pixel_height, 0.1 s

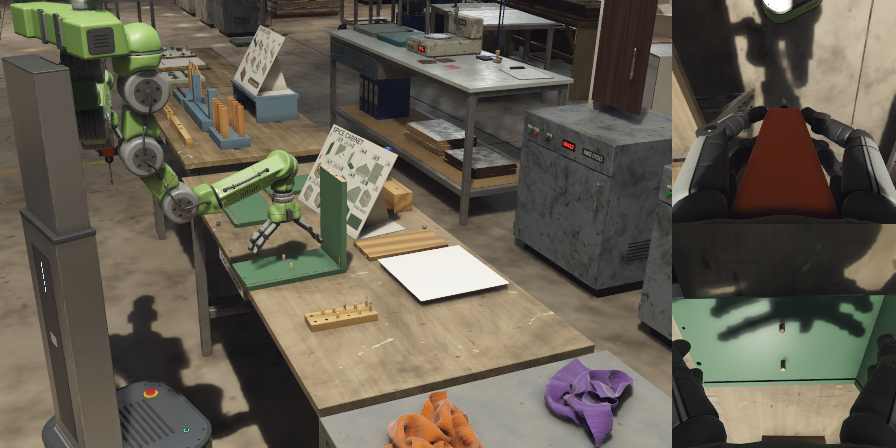R -146 926 2029, 3 100 -3, 91 -1 41, 126, tips 18 -100 128, 18 101 130, -18 101 130, -18 -101 130. L -805 798 2576, 0 100 0, -97 0 -25, 35, tips 18 25 145, 18 -26 146, -18 -25 146, -18 26 146. Base. Camera 988, 0 39 92, 100 0 0

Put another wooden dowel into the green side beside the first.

R285247063t500502501i500498501m500498501r500502501 L107150191500500500485t499469486i501543478m501543477r501457477
